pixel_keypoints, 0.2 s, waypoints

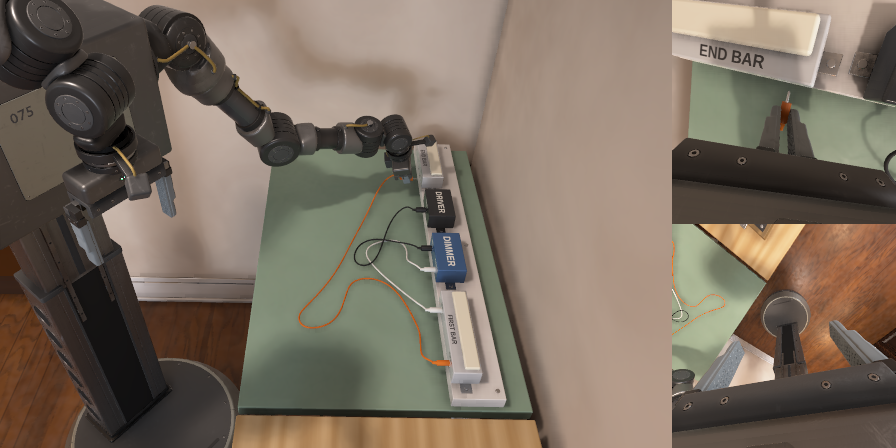R -275 8 794, -2 72 69, -63 53 -57, 110. L 201 -135 1676, 24 46 85, -1 88 -48, 10. Base. Camera 1107, 2 -72 -69

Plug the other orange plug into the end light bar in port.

R275402500 L563393500569433501569424498 B500500500
